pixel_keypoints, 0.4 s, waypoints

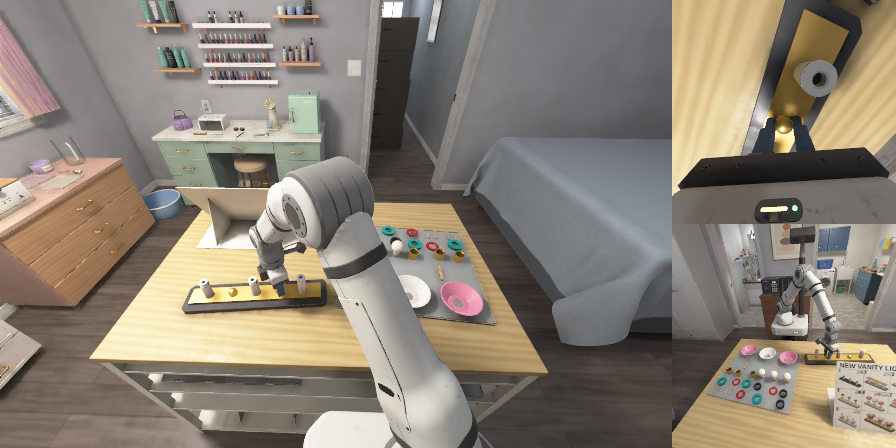R -178 203 783, 1 78 63, 49 54 -68, 25. Base. Camera 1514, 0 -78 -63

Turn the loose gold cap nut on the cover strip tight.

R436556500445588497440601504 B500500500
